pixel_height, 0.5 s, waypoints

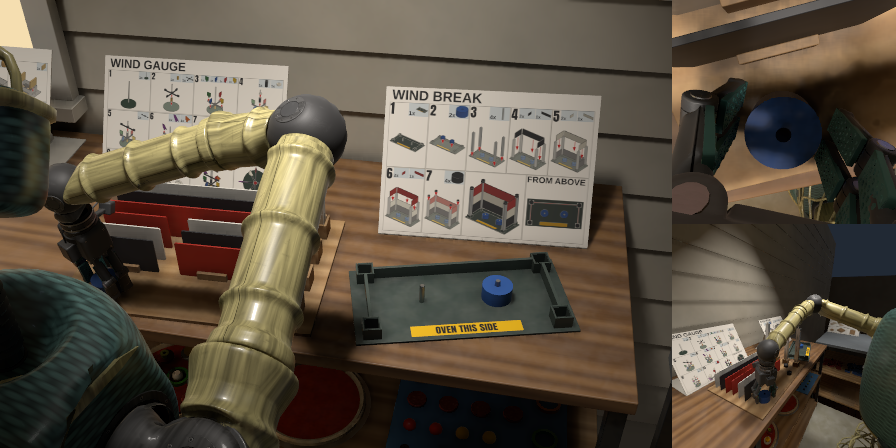R -473 1004 1165, 10 99 10, 75 0 -66, 70. Base. Camera 1040, -2 61 80, 100 3 0

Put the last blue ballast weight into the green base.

R106280031500500500460 B500500500
